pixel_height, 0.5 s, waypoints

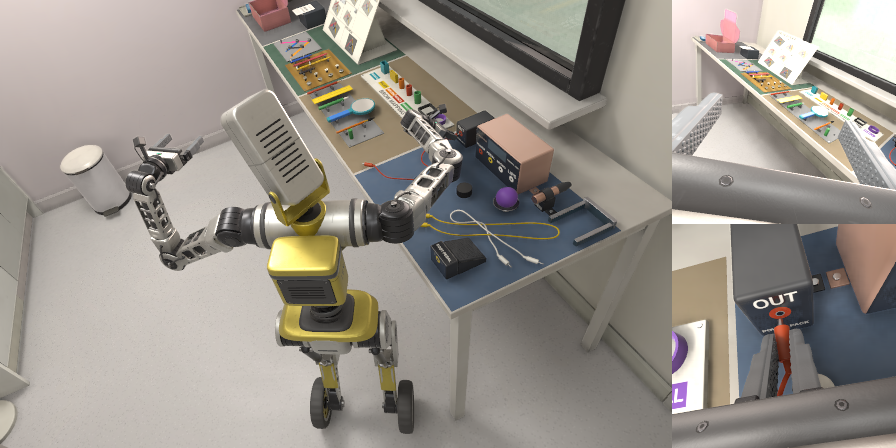R 238 1095 1388, 70 65 29, 38 0 -92, 12. L -604 765 1129, 34 7 94, 94 -2 -34, 110. Base. Camera 1153, -13 73 67, 98 18 0

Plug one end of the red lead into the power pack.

R452134058499500503488
